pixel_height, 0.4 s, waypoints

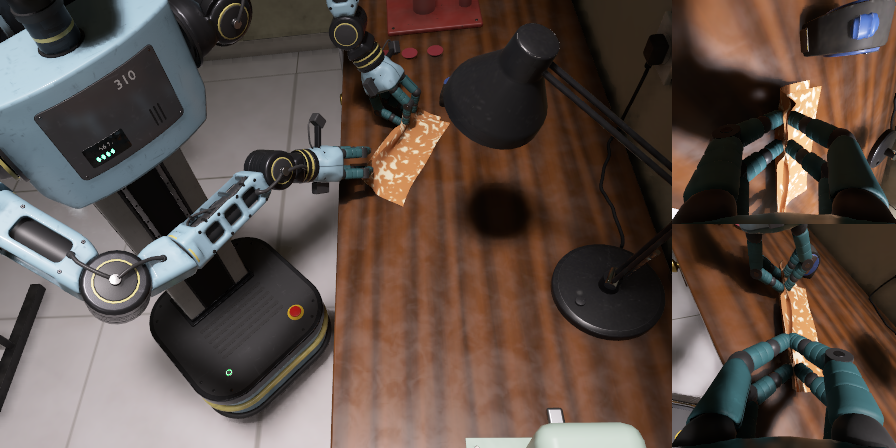R -65 803 710, 65 56 51, 75 -40 -52, 0, tips 19 1 130, 19 10 132, -19 18 129, -19 3 128. L 31 819 839, 44 87 -23, 77 -49 -41, 0, tips 18 9 129, 19 -7 128, -19 -7 128, -19 7 128. Camera 854, -12 81 57, 99 14 0

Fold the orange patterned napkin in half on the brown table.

R354144094513510516500t500529477i500456461m500460473r500533467 L406102071516520521500t501474483i500536471m500536470r500464470
